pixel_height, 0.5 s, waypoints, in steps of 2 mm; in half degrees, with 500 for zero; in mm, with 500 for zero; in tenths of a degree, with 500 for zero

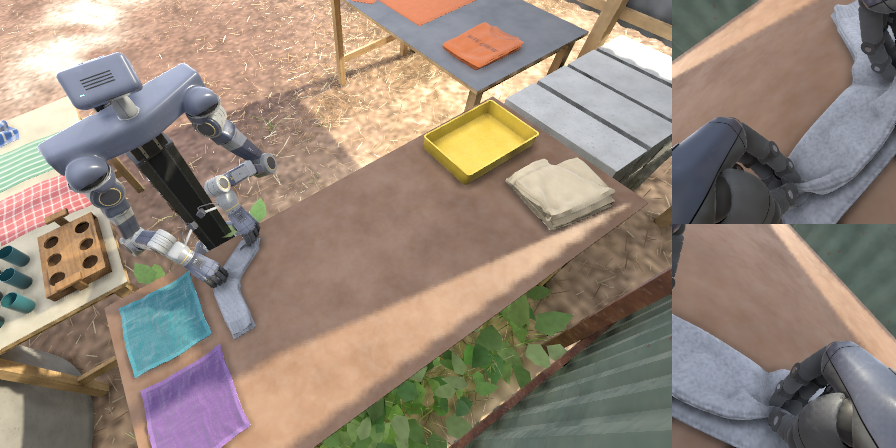R -522 1131 521, 15 99 -2, 88 -15 -44, 0, tips 17 45 122, 22 60 126, 4 58 124, -12 54 122, -27 56 109. L -444 1130 665, -3 100 -9, -71 4 71, 0, tips 17 -48 121, 23 -58 127, 5 -53 125, -12 -49 121, -28 -51 109. Base. Camera 1959, -8 84 54, 100 9 0

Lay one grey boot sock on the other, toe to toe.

R220274414500500500500t503530482i498477490m501492497r500500500l500500500 L245238413t503472483i496526488m500509495r500500500l500500500
